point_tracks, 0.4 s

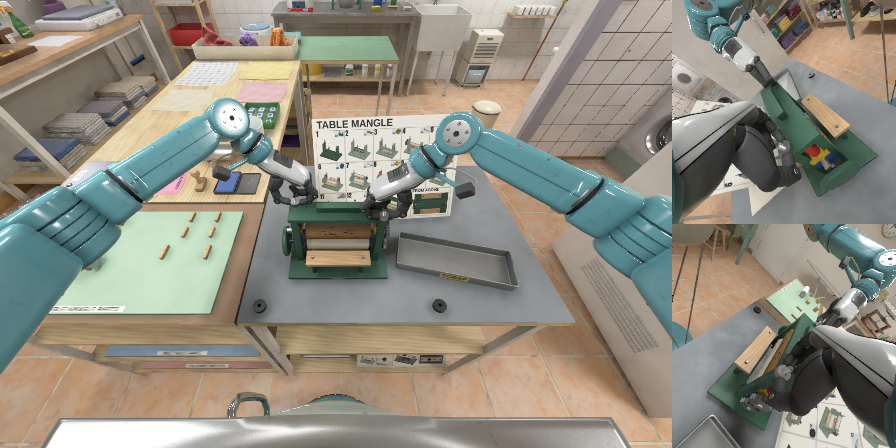R 104 -13 554, 0 64 77, -100 0 0, 10, tips 17 28 106, 18 62 108, 6 43 74. L -93 -46 581, 0 65 76, -100 0 0, 9, tips 17 -29 106, 18 -62 108, 6 -44 74. Base. Head 0 50. Camera 595, 0 -64 -77
0: (390.7, 174.6, 0.462)
1: (388.2, 217.0, 0.554)
2: (374.8, 217.0, 0.554)
3: (0.017, 0.028, 0.106)
4: (0.018, 0.062, 0.108)
5: (0.006, 0.043, 0.074)
10: (288.1, 160.6, 0.490)
11: (289.1, 203.4, 0.581)
12: (301.6, 203.5, 0.581)
13: (0.017, -0.029, 0.106)
14: (0.018, -0.062, 0.108)
15: (0.006, -0.044, 0.074)
base: (0.000, 0.000, 0.000)
head: (-0.001, 0.874)

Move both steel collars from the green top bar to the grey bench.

0: (393.6, 161.2, 0.439)
1: (389.7, 207.8, 0.531)
2: (377.3, 207.8, 0.531)
3: (0.017, 0.030, 0.105)
4: (0.018, 0.059, 0.107)
5: (0.006, 0.044, 0.069)
10: (286.0, 147.1, 0.466)
11: (289.4, 193.9, 0.558)
12: (298.3, 194.0, 0.558)
13: (0.018, -0.034, 0.104)
14: (0.019, -0.055, 0.105)
15: (0.006, -0.044, 0.069)
head: (-0.003, 0.874)
